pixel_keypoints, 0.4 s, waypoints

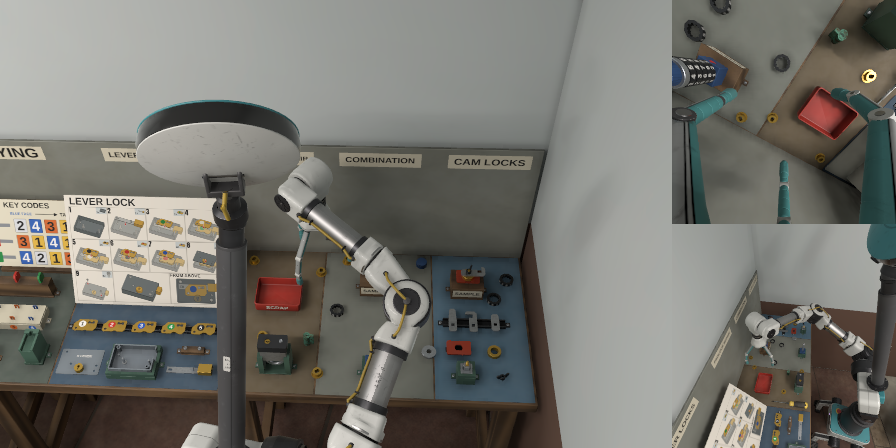R -47 88 1986, 3 66 75, -100 1 3, 153, tips 0 -83 200, 72 41 200, -72 41 200. Base. Camera 1668, -3 -67 -74

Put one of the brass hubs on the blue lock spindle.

R479504515508549515455550514t500518500i484491500m515491500 B500499500
